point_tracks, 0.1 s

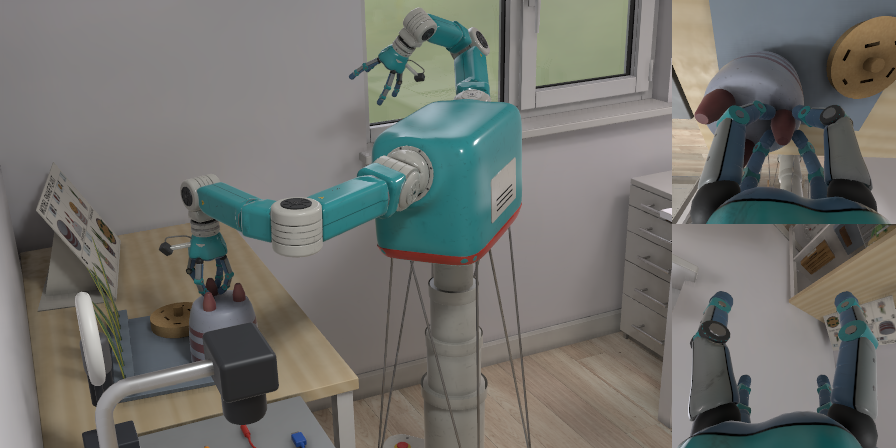R 105 -384 2371, -54 64 55, -82 -25 -52, 126, tips 0 -73 123, 72 0 123, 0 72 123, -72 0 123. L -266 136 1841, 4 94 34, -93 -9 36, 30, tips 0 22 123, 22 0 123, 0 -22 123, -22 0 123. Base. Camera 920, -5 -93 -35
0: (398.4, 51.0, 2.306)
1: (394.0, 92.3, 2.409)
2: (351.7, 74.8, 2.334)
3: (0.000, -0.073, 0.123)
4: (0.072, 0.000, 0.123)
5: (0.000, 0.072, 0.123)
6: (-0.072, 0.000, 0.123)
10: (205.2, 234.1, 1.800)
11: (200.2, 285.1, 1.850)
12: (220.8, 287.8, 1.832)
13: (0.000, 0.022, 0.123)
14: (0.022, 0.000, 0.123)
15: (0.000, -0.022, 0.123)
16: (-0.022, 0.000, 0.123)
base: (0.000, 0.000, 0.000)

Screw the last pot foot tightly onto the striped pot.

0: (398.4, 51.0, 2.306)
1: (394.0, 92.4, 2.409)
2: (351.7, 74.8, 2.334)
10: (204.7, 233.5, 1.798)
11: (198.0, 286.4, 1.840)
12: (222.4, 285.3, 1.840)
14: (0.023, 0.000, 0.124)
15: (0.000, -0.023, 0.123)
